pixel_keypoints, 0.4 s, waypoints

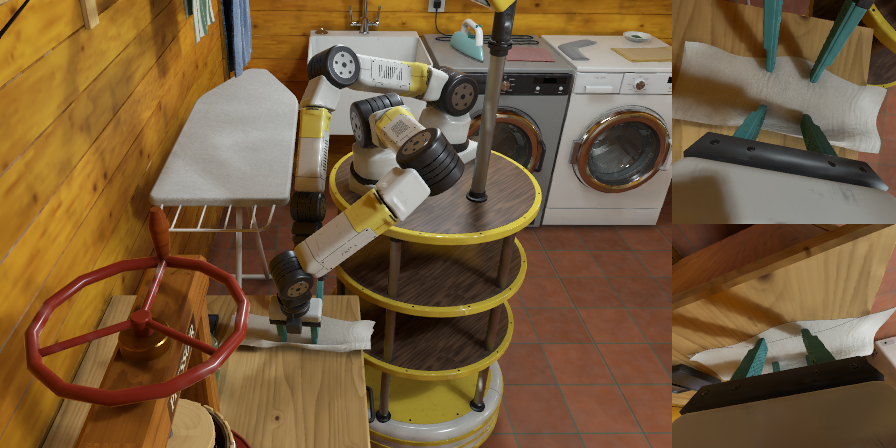R -80 219 1482, -5 100 4, 100 5 -6, 60. L -84 263 1413, 2 62 78, 100 5 -6, 60. Camera 986, 1 -85 -53

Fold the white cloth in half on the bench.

R469560501452632501482634501 L459629501479670501448667501
